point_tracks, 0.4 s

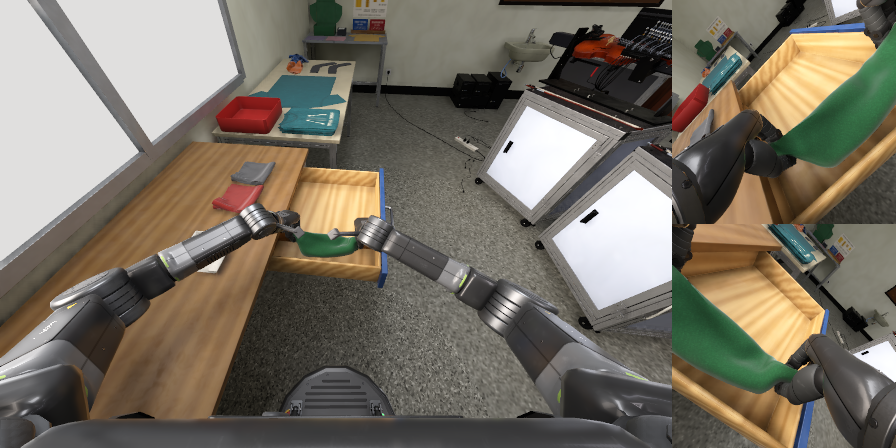R 78 61 753, 0 61 79, -2 -79 61, 1, tips 11 32 125, 18 47 124, 5 50 127, -13 48 122, -28 60 109. L -143 41 770, 2 62 78, -33 74 -58, 1, tips 17 -35 126, 24 -50 126, 5 -51 127, -13 -47 122, -27 -49 109. Base. Head 0 49. Camera 1446, 0 -65 -76
0: (361.6, 218.6, 0.659)
1: (358.4, 243.7, 0.747)
2: (357.9, 238.4, 0.760)
3: (0.011, 0.032, 0.125)
4: (0.018, 0.047, 0.124)
5: (0.005, 0.050, 0.127)
6: (-0.013, 0.048, 0.122)
7: (-0.028, 0.060, 0.109)
10: (286.9, 211.8, 0.676)
11: (292.2, 237.2, 0.764)
12: (294.8, 232.5, 0.776)
13: (0.017, -0.035, 0.126)
14: (0.024, -0.050, 0.126)
15: (0.005, -0.051, 0.127)
16: (-0.013, -0.047, 0.122)
17: (-0.027, -0.049, 0.109)
base: (0.000, 0.000, 0.000)
head: (-0.001, 0.849)

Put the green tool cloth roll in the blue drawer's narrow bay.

0: (361.6, 220.2, 0.664)
1: (358.3, 244.7, 0.753)
2: (357.9, 239.8, 0.765)
3: (0.017, 0.060, 0.115)
4: (0.020, 0.035, 0.119)
5: (0.004, 0.041, 0.121)
6: (-0.013, 0.047, 0.122)
7: (-0.028, 0.060, 0.108)
10: (287.5, 213.5, 0.682)
11: (292.7, 238.4, 0.770)
12: (295.3, 233.9, 0.782)
13: (0.018, -0.063, 0.114)
14: (0.020, -0.037, 0.120)
15: (0.005, -0.043, 0.122)
16: (-0.012, -0.047, 0.122)
17: (-0.028, -0.049, 0.109)
